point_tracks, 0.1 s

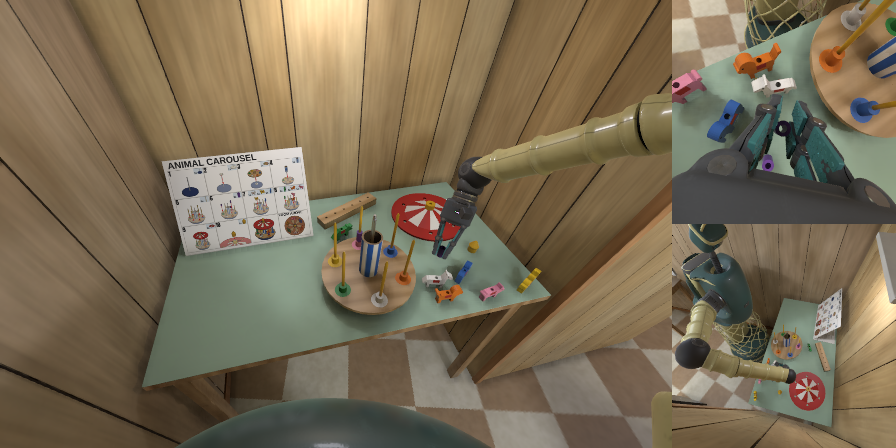R 308 75 780, -30 92 24, -83 -38 40, 16. Base. Head 3 43. Camera 674, 0 -73 -68
0: (457.8, 210.3, 0.750)
1: (447.1, 251.4, 0.772)
2: (434.7, 246.2, 0.787)
base: (0.000, 0.000, 0.000)
head: (0.047, 0.749)

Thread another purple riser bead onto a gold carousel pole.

0: (458.1, 197.5, 0.706)
1: (443.8, 240.5, 0.730)
2: (436.6, 237.6, 0.738)
head: (0.048, 0.750)
